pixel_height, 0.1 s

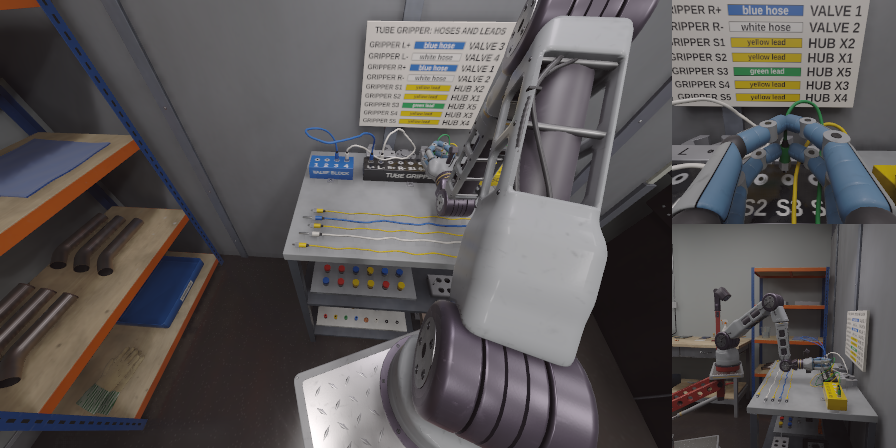R 337 389 700, 7 -7 99, 100 -3 -7, 0, tips 18 -2 146, 18 7 146, -18 12 146, -18 -10 146. Camera 500, 0 74 68, 100 0 0

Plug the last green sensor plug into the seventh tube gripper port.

R435150106500500500501t500529479i500459469m500459472r500541471
